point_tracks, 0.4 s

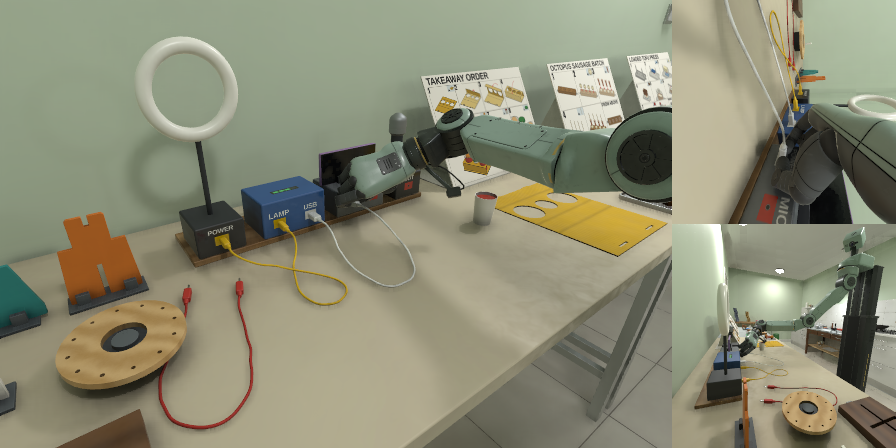R 27 -48 835, -48 34 81, -79 22 -57, 0, tips 24 42 129, 24 68 131, 8 54 75, -13 52 67. Camera 378, -1 -89 -45
0: (379.6, 176.5, 0.738)
1: (351.1, 200.0, 0.841)
2: (343.8, 201.7, 0.830)
3: (0.024, 0.042, 0.129)
4: (0.024, 0.068, 0.131)
5: (0.008, 0.054, 0.075)
6: (-0.013, 0.052, 0.067)

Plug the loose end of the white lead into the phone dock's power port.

0: (380.1, 176.6, 0.741)
1: (351.6, 200.0, 0.844)
2: (344.5, 201.8, 0.832)
3: (0.023, 0.058, 0.121)
4: (0.028, 0.052, 0.119)
